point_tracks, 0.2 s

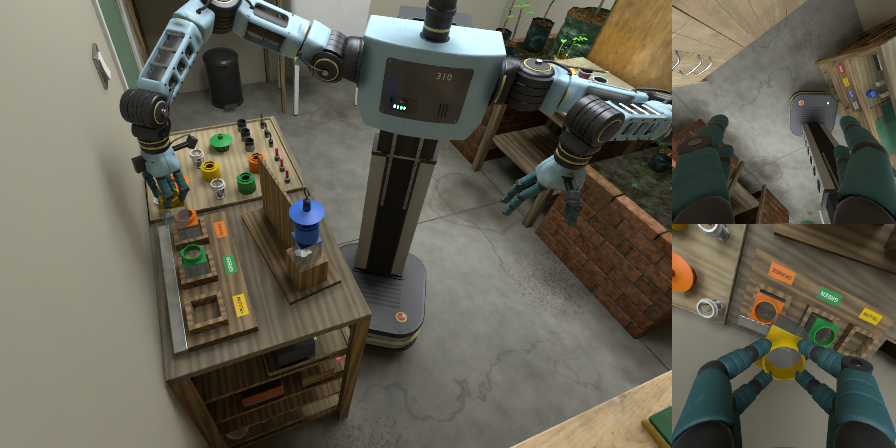R -388 -68 931, -9 70 71, 71 55 -45, 25, tips 20 -20 129, 19 21 130, -19 20 130, -19 -20 130. L 432 -31 855, -5 67 74, -98 -17 9, 112, tips 19 66 131, 19 -66 131, -19 -66 131, -19 66 131. Base. Camera 1708, 5 -67 -74
0: (156.2, 150.9, 0.846)
1: (163.1, 188.7, 0.941)
2: (173.1, 198.6, 0.921)
3: (0.020, -0.020, 0.129)
4: (0.019, 0.021, 0.130)
5: (-0.019, 0.020, 0.130)
6: (-0.019, -0.020, 0.130)
10: (564.6, 164.8, 0.766)
11: (506.3, 203.4, 0.861)
12: (569.7, 213.9, 0.849)
13: (0.019, 0.066, 0.131)
14: (0.019, -0.066, 0.131)
15: (-0.019, -0.066, 0.131)
16: (-0.019, 0.066, 0.131)
base: (0.000, 0.000, 0.000)

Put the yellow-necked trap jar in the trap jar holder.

0: (156.4, 149.9, 0.847)
1: (164.9, 189.4, 0.939)
2: (171.5, 196.0, 0.926)
3: (0.018, 0.005, 0.117)
4: (0.021, -0.021, 0.104)
5: (-0.017, -0.020, 0.105)
6: (-0.017, 0.021, 0.104)
10: (564.2, 163.3, 0.767)
11: (506.1, 202.1, 0.862)
12: (569.4, 212.6, 0.850)
base: (0.029, 0.018, 0.000)
